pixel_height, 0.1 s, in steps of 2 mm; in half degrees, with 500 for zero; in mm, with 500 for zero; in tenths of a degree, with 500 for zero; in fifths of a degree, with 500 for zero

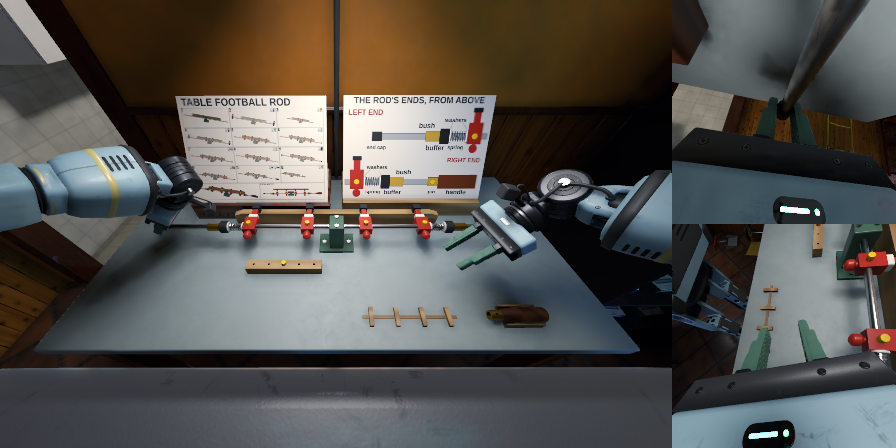R 258 392 283, -74 65 -18, -25 -2 97, 40. L -482 453 424, -63 78 0, 0 0 -100, 19. Base. Head 0 46. Camera 1430, 0 72 69, 100 0 0

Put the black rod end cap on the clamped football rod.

R456254519 L162225490500500500481 B500500500
